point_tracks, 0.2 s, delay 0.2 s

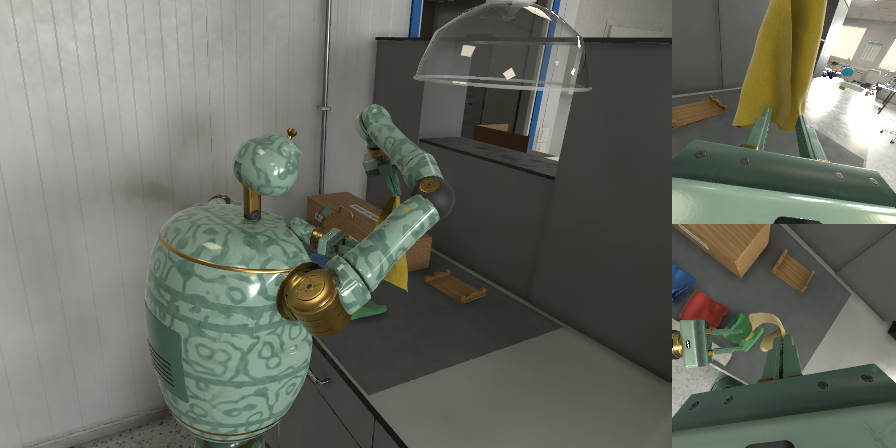R 161 -90 1276, 33 76 57, 94 -18 -30, 2. L 77 78 1371, 91 25 -32, -39 30 -87, 35. Base. Camera 1644, 5 -94 -34
0: (382.4, 152.6, 1.208)
1: (390.6, 190.7, 1.279)
2: (398.4, 189.0, 1.273)
10: (324.1, 239.0, 1.409)
11: (358.3, 253.2, 1.347)
12: (364.7, 246.6, 1.395)
base: (0.000, 0.000, 0.000)

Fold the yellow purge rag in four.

0: (382.3, 152.5, 1.208)
1: (390.3, 190.6, 1.279)
2: (398.6, 188.9, 1.272)
10: (326.5, 239.6, 1.408)
11: (360.9, 253.8, 1.346)
12: (367.1, 247.2, 1.394)
